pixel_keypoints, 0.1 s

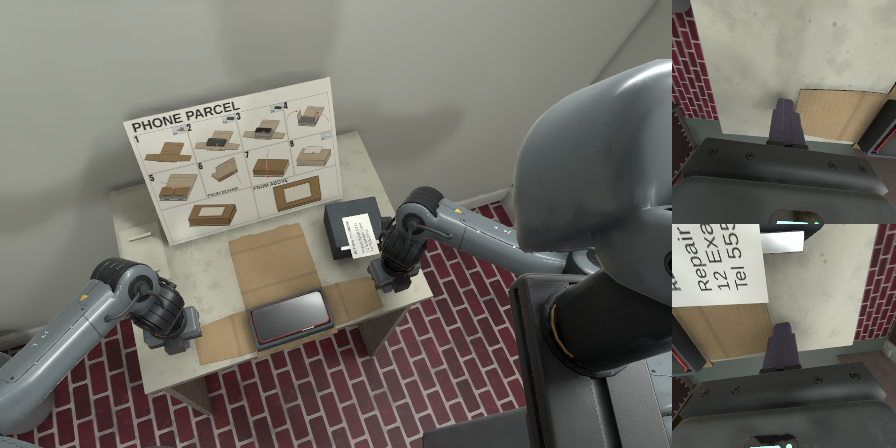R 112 136 1063, -7 47 88, 93 -30 23, 0. L -310 238 975, -7 47 88, 96 -21 19, 0. Base. Camera 1826, 8 -45 -89

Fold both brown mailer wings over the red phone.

R558558505544593504552588504 L336647504354671504344675504 B500500500
